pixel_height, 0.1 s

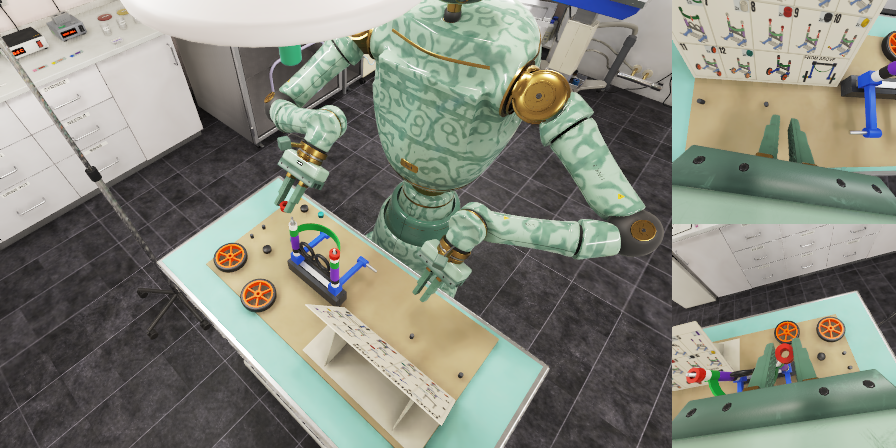R -138 697 614, -50 68 -53, -73 0 69, 23. L 184 829 445, -42 85 -32, -60 0 80, 14. Base. Camera 958, -2 78 62, 100 2 0

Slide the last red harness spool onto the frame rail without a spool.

R288208263499499500477 L421292129 B500500500
